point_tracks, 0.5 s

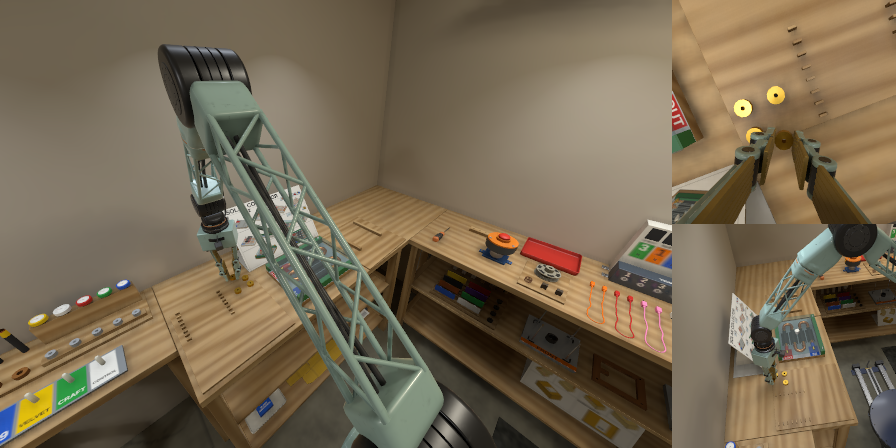R -441 211 978, 0 84 54, -97 14 -22, 26. Base. Camera 759, 0 -85 -53
0: (223.5, 250.9, 0.914)
1: (236.6, 272.0, 0.983)
2: (224.9, 274.0, 0.973)
base: (0.000, 0.000, 0.000)

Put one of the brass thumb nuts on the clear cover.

0: (239.6, 232.3, 0.898)
1: (248.3, 255.7, 0.964)
2: (243.3, 256.5, 0.960)
